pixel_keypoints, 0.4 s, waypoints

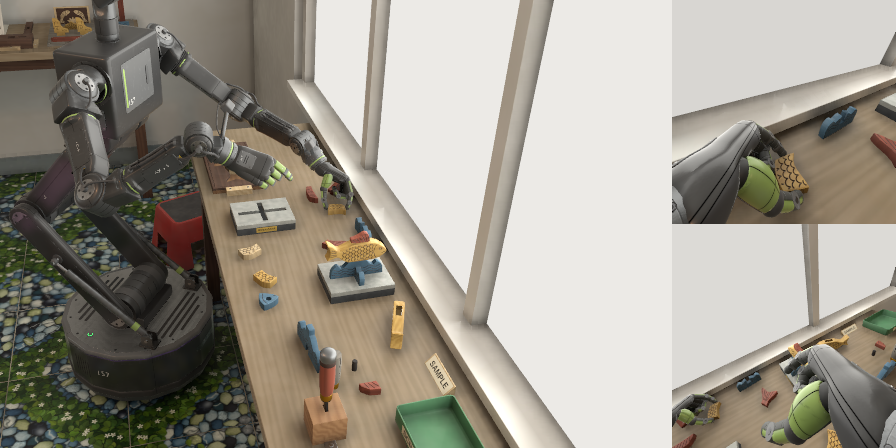R -154 -128 1730, 33 25 91, 87 29 -40, 49, tips 15 3 124, 15 90 125, 6 44 74, -10 40 66, -21 39 60. L 5 -57 2110, 1 100 -9, -100 0 -6, 32, tips 15 -12 125, 15 -76 126, 7 -43 74, -10 -41 66, -22 -39 60. Base. Camera 1105, 4 -84 -54

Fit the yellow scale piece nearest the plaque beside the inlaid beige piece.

R417398500427418499448427501t500500500i501500500m500499500r500499500l500500500 L497392497487449498499451495t501483498i502517497m500500495r500500495l501500497 B500500500
